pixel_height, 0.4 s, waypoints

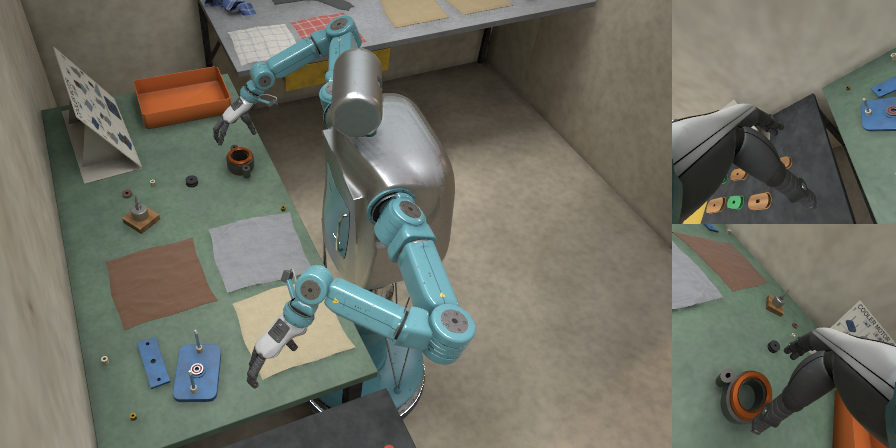R -277 1369 1650, 0 100 0, -90 0 -44, 96, tips 15 -12 123, 21 106 124, 4 107 125. L -93 1229 731, 0 100 0, 71 0 70, 96, tips 15 12 123, 21 -106 124, 4 -106 125. Base. Camera 1512, 2 73 68, 100 -3 0

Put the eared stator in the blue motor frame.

R236135143500500500500t500500500i500500501m500500500 L272362282500500500500 B500500495
